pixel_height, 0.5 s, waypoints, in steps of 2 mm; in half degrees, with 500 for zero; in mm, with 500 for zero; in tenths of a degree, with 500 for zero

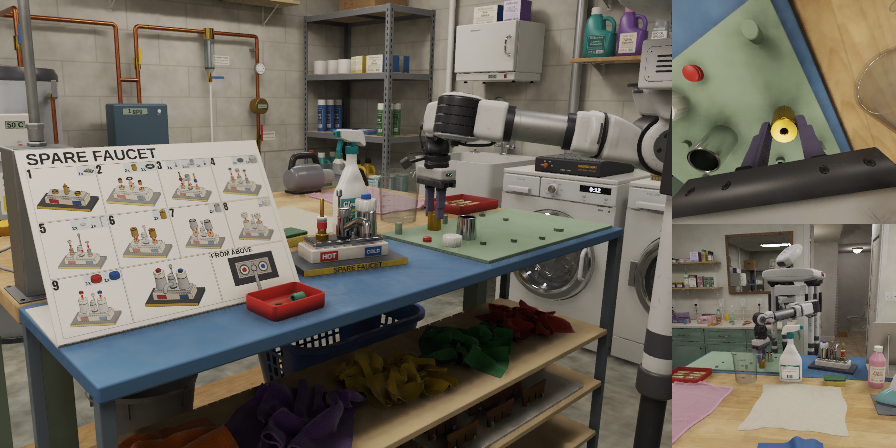R 260 295 1531, 0 100 0, -42 0 91, 35. Base. Camera 1208, 0 21 98, 100 -1 0

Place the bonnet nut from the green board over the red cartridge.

R430201473500477500465 B500500500
